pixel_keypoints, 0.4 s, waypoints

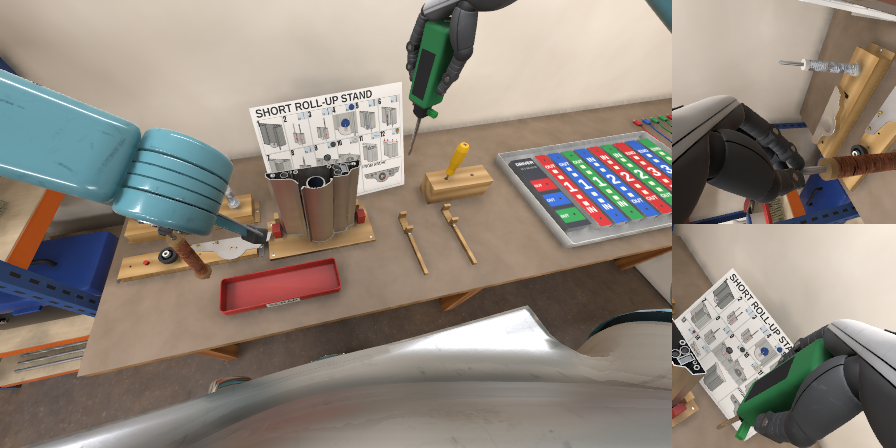R 145 -226 381, -1 54 84, -53 -71 46, 36, tips 15 20 124, 23 71 125, 7 71 125. L -258 -1 372, -59 57 57, 28 81 -52, 0, tips 16 -39 124, 24 -52 126, 6 -54 126. Base. Camera 623, 0 -55 -84

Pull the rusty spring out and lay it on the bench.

R627127495602289506584271488t503531491i499484495m499484494 L324471699321556655318543649t499493498i499502499m500506497 B500500500
